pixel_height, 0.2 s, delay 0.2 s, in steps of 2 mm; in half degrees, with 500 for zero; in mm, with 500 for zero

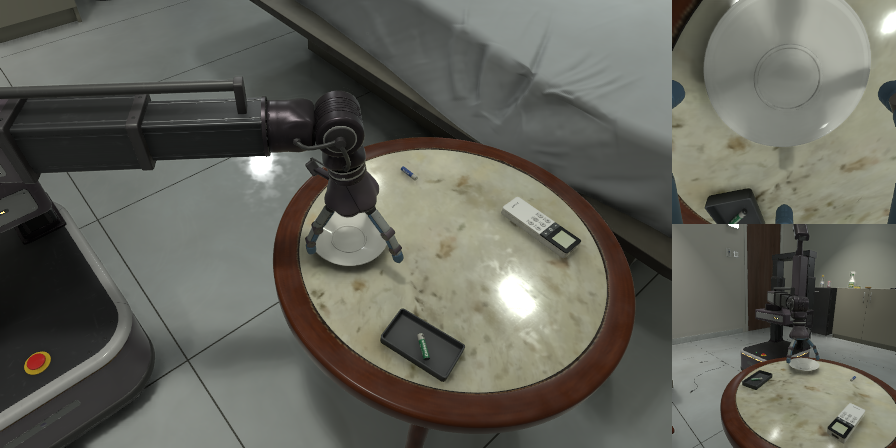R 46 671 566, 16 99 1, 95 -16 28, 142, tips 0 -89 141, 75 43 143, -75 44 143. Camera 1151, 0 75 66, 100 -1 0

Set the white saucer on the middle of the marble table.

R349220239499497518500t500497499i505503497m495502497
